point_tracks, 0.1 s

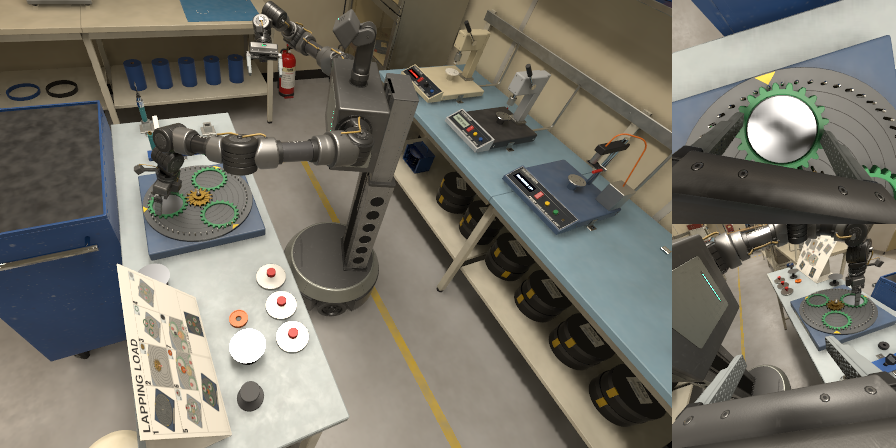R -282 -605 1492, 10 98 -19, -96 5 -28, 110. L -602 -85 1320, -36 59 72, 12 -74 67, 107. Base. Camera 1093, 14 -65 -75
0: (262.5, 45.2, 1.514)
1: (280.8, 72.8, 1.510)
2: (247.9, 70.7, 1.473)
10: (166.0, 175.9, 1.234)
11: (172.2, 187.0, 1.363)
12: (157.0, 211.9, 1.278)
base: (0.000, 0.000, 0.000)

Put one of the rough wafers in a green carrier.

0: (262.5, 45.2, 1.514)
1: (280.8, 72.9, 1.510)
2: (247.9, 70.8, 1.473)
10: (166.1, 175.9, 1.234)
11: (172.5, 186.8, 1.364)
12: (156.9, 212.2, 1.277)
